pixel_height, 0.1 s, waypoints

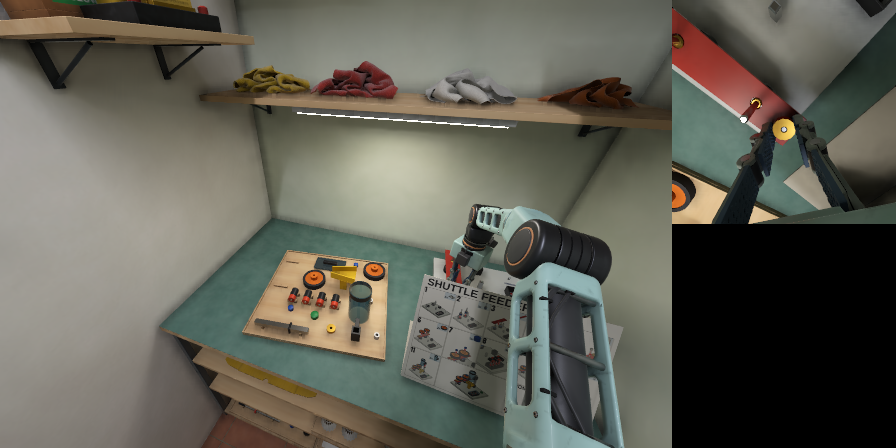R 413 649 579, 0 100 0, 60 0 -80, 27. Base. Camera 756, 0 56 83, 100 0 0

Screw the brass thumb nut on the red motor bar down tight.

R456285107500512500473 B500500500
